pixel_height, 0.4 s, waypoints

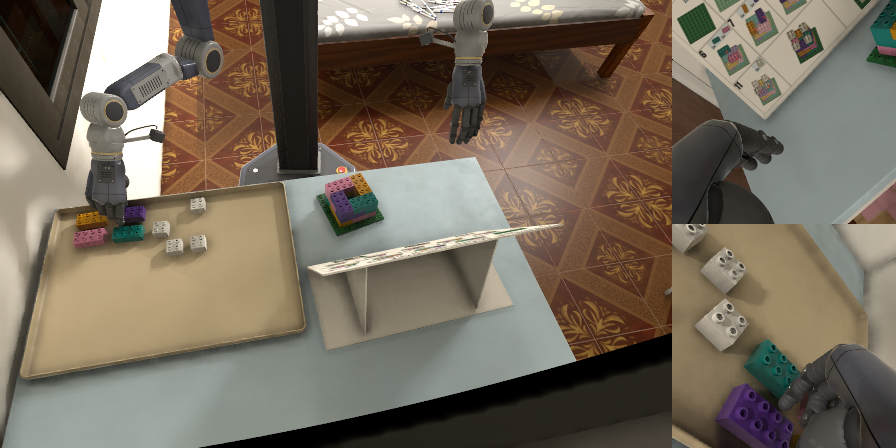R -472 806 549, -21 98 -3, 15 0 -99, 23, tips 15 21 125, 15 73 126, 6 44 74, -10 40 66, -21 39 60. L 310 704 768, 0 100 0, -3 0 100, 96, tips 15 12 123, 21 -106 124, 4 -106 125, -12 -107 122, -28 -104 102. Base. Camera 836, 3 84 55, 100 -4 0

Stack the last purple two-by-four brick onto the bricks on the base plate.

R122211027500500500492t500506500i500493500m500500500r500500500l500500500 L450121132t500500500i500500500m500500500r500500500 B500500500
